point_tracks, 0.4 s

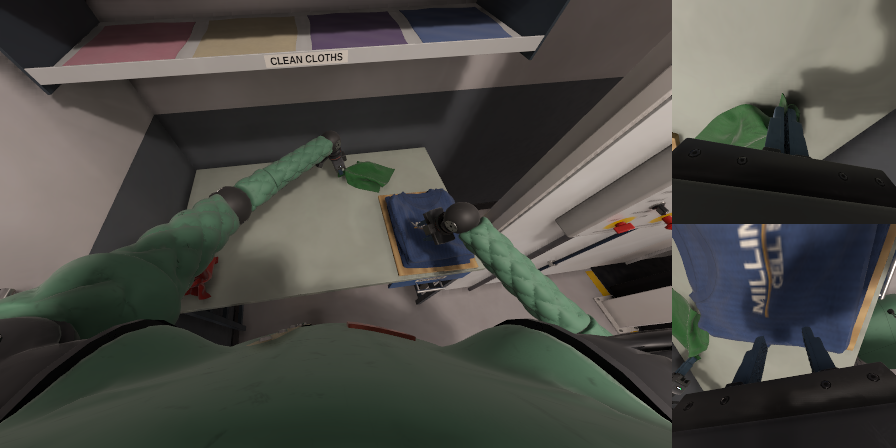R 323 28 821, -11 21 97, 31 93 -17, 46. L 23 -261 1120, 22 39 89, -34 -83 45, 3. Base. Head 0 58. Camera 1663, 0 -52 -85
0: (441.9, 223.7, 0.704)
1: (419.7, 222.2, 0.826)
2: (426.5, 239.1, 0.815)
10: (334.2, 154.9, 1.013)
11: (338.7, 169.2, 1.125)
12: (340.3, 172.5, 1.115)
base: (0.000, 0.000, 0.000)
head: (-0.002, 1.013)

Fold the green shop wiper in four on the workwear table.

0: (443.1, 224.3, 0.704)
1: (420.7, 222.7, 0.826)
2: (427.5, 239.6, 0.815)
10: (335.0, 154.9, 1.010)
11: (339.5, 169.4, 1.122)
12: (340.9, 172.3, 1.113)
base: (-0.009, 0.047, 0.121)
head: (-0.003, 1.010)
